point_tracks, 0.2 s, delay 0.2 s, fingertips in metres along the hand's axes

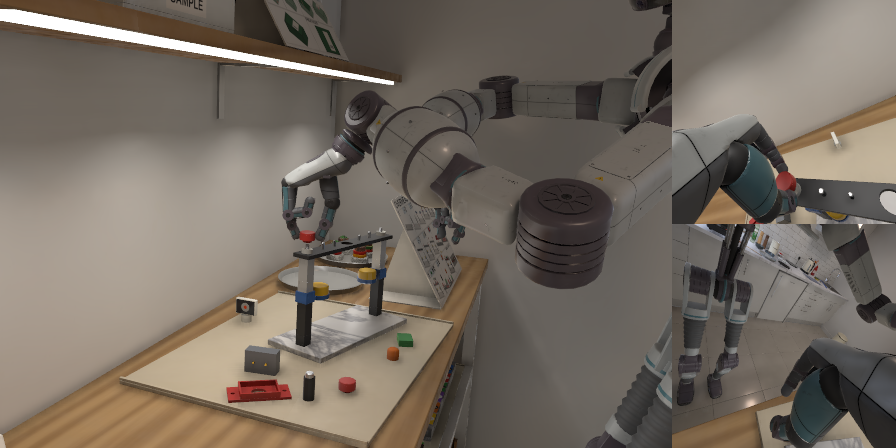R 265 22 1501, -6 98 19, 45 20 -87, 17, tips 22 32 153, 23 84 154, 9 54 92. L -56 13 1240, -6 98 20, 99 8 -9, 14, tips 22 -33 153, 23 -80 155, 9 -55 86. Base. Camera 1327, 5 -98 -19
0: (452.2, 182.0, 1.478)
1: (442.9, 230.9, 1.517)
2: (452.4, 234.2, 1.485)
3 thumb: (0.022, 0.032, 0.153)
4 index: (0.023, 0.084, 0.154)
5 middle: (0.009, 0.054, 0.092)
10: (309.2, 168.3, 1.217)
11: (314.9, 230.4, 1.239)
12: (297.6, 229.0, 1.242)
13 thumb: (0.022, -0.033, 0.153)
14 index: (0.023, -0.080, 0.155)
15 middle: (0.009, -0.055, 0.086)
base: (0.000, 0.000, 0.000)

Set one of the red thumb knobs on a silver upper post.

0: (452.2, 181.9, 1.477)
1: (442.9, 230.9, 1.517)
2: (452.3, 234.2, 1.485)
4 index: (0.023, 0.085, 0.154)
10: (309.1, 169.8, 1.217)
11: (311.3, 231.5, 1.240)
12: (301.2, 230.7, 1.242)
13 thumb: (0.022, -0.037, 0.152)
14 index: (0.024, -0.076, 0.154)
15 middle: (0.009, -0.055, 0.085)
